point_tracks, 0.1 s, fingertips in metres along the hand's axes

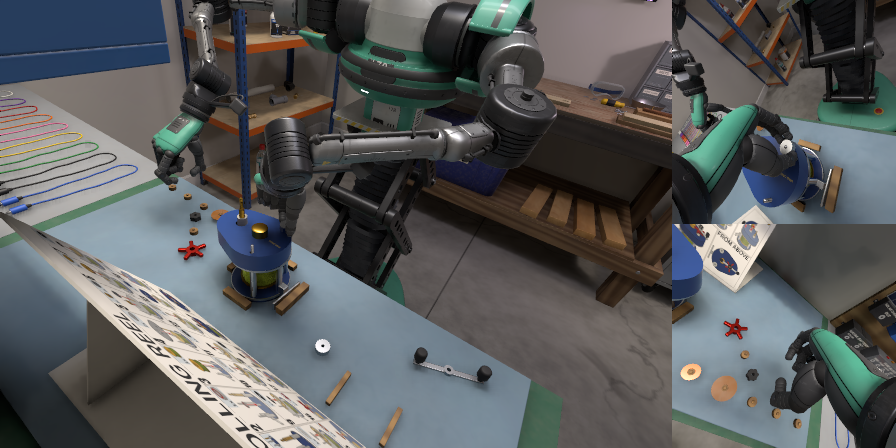R -328 -94 737, -13 79 60, -56 44 -70, 18, tips 17 24 106, 17 70 108, 7 43 74, -10 41 66, -21 39 59. L -85 -2 605, -13 77 63, 18 64 -75, 18, tips 18 -30 124, 24 -62 125, 7 -64 125, -10 -41 57, -22 -41 52. Base. Camera 525, 12 -79 -60
0: (174.8, 126.7, 0.665)
1: (190.9, 176.7, 0.751)
2: (175.7, 182.9, 0.724)
3 thumb: (0.017, 0.024, 0.106)
4 index: (0.017, 0.070, 0.108)
5 middle: (0.007, 0.043, 0.074)
6 ring: (-0.010, 0.041, 0.066)
7 little: (-0.021, 0.039, 0.059)
10: (290.2, 162.8, 0.530)
11: (287.8, 229.1, 0.591)
12: (286.3, 215.4, 0.620)
13 thumb: (0.018, -0.030, 0.124)
14 index: (0.024, -0.062, 0.125)
15 middle: (0.007, -0.064, 0.125)
16 ring: (-0.010, -0.041, 0.057)
17 little: (-0.022, -0.041, 0.052)
base: (0.000, 0.000, 0.000)

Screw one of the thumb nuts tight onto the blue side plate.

0: (174.7, 126.8, 0.665)
1: (190.9, 176.8, 0.751)
2: (175.5, 183.0, 0.724)
3 thumb: (0.017, 0.023, 0.106)
5 middle: (0.007, 0.043, 0.073)
7 little: (-0.022, 0.039, 0.059)
10: (289.8, 162.6, 0.530)
11: (287.7, 229.6, 0.590)
12: (286.0, 214.6, 0.621)
13 thumb: (0.017, -0.029, 0.123)
14 index: (0.024, -0.064, 0.124)
15 middle: (0.007, -0.066, 0.125)
16 ring: (-0.011, -0.042, 0.057)
